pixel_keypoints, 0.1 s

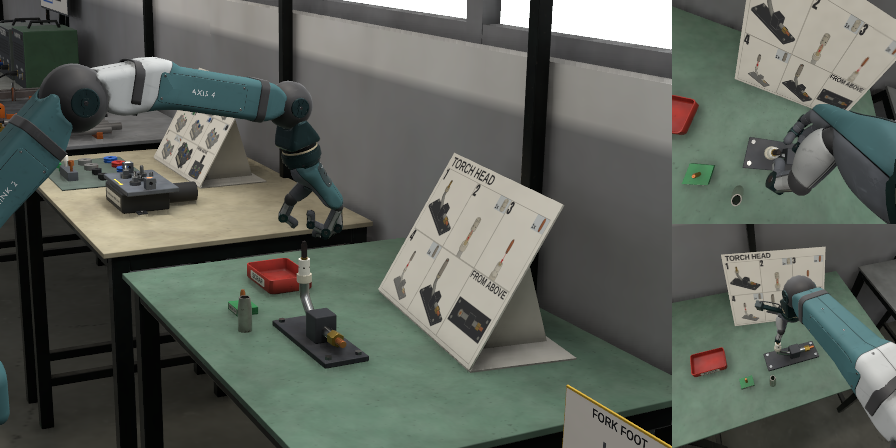R -56 17 1906, -41 82 40, 91 40 12, 15, tips 16 25 107, 17 67 108, 6 44 75. Camera 693, 1 -97 -26

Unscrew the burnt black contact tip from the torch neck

R495429500458511500475522500t501502499i501498499m500500499
